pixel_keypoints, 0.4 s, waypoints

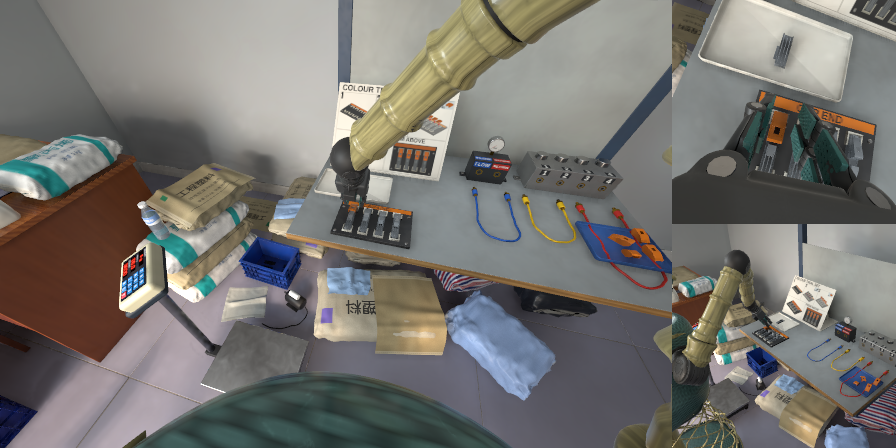R 58 -83 759, 12 25 96, 97 18 -17, 33. Head 13 45. Camera 545, 0 -71 -70

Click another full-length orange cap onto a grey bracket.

R535425462523448468541451473
